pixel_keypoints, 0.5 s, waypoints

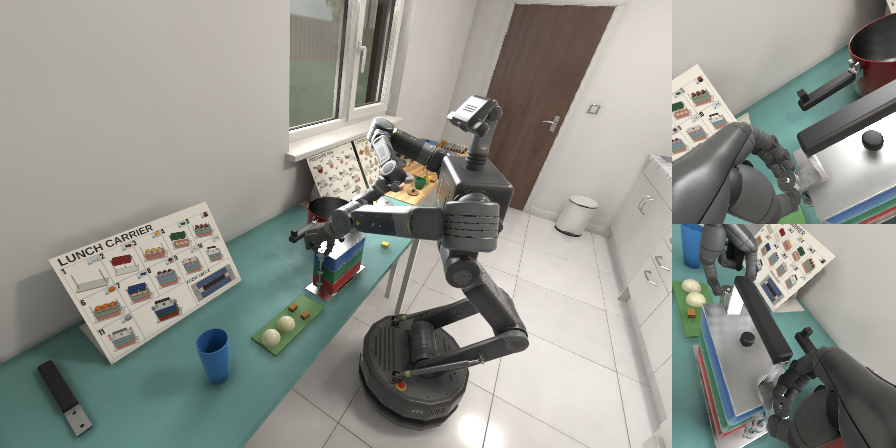R 84 2 1126, -10 93 36, -99 -5 -14, 18, tips 14 30 124, 23 62 124, 6 64 124, -10 40 64, -21 39 58. L -44 84 971, -1 76 64, 81 39 -44, 19, tips 15 -30 124, 23 -64 125, 6 -64 125, -10 -40 66, -21 -39 59. Base. Camera 764, 9 -85 -51

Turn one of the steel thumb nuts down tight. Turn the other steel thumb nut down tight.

R528452498524500495519498504t503531488i499488497m499485494r500500494l501501496 L482493506486541502483535499t503470487i498514495m499515494r500500495l501500496 B500500500
